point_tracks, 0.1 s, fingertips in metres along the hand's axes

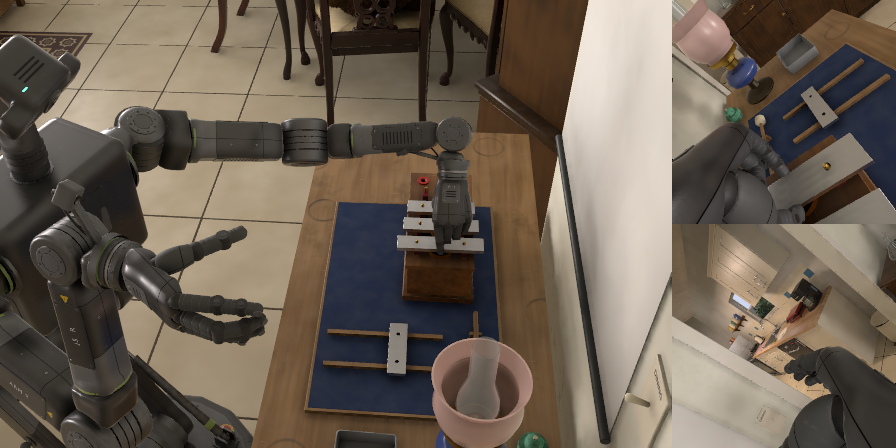R -102 54 833, 97 -20 12, 23 71 -66, 96, tips 15 -12 123, 21 106 124, 4 106 125, -13 107 122, -28 104 102. L 214 36 1533, 3 73 68, 10 -68 72, 19, tips 14 -22 124, 15 -68 125, 7 -45 63, -10 -43 56, -22 -42 50. Base. Camera 1233, -5 -73 -68
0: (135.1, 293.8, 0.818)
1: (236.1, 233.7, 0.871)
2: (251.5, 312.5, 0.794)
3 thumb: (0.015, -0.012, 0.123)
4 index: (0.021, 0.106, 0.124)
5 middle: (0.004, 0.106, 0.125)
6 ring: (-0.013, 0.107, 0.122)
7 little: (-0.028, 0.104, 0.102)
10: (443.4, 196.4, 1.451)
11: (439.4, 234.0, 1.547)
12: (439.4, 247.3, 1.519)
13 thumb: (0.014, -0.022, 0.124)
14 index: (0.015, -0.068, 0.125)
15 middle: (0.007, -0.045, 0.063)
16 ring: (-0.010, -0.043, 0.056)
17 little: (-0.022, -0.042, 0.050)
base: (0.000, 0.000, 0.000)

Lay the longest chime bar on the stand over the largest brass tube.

0: (134.8, 293.8, 0.818)
1: (235.9, 233.8, 0.871)
2: (251.2, 312.5, 0.794)
10: (443.3, 196.5, 1.451)
11: (439.4, 233.3, 1.549)
12: (439.3, 248.2, 1.517)
13 thumb: (0.014, -0.019, 0.124)
14 index: (0.015, -0.071, 0.125)
15 middle: (0.007, -0.045, 0.062)
